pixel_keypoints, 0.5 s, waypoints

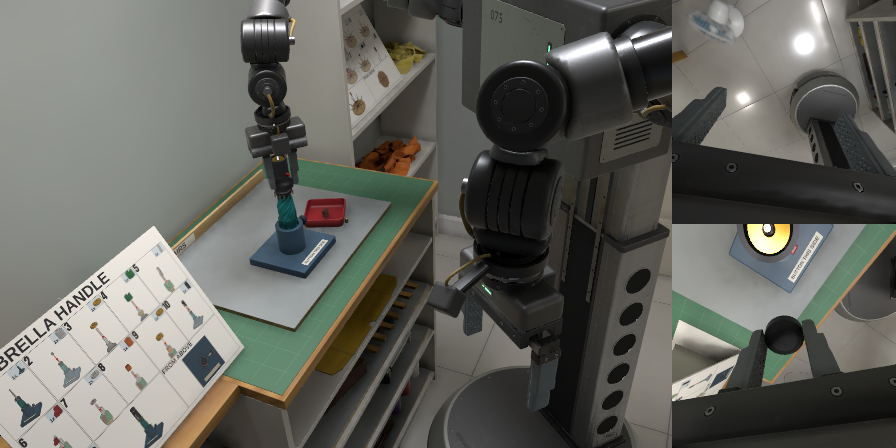R -107 -90 1299, 10 83 56, 95 -25 20, 37. L 180 144 688, 10 82 56, -37 -49 79, 110. Base. Camera 902, -10 -82 -56

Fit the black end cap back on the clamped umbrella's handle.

R430301535429385534449378532 L671569500 B500500500
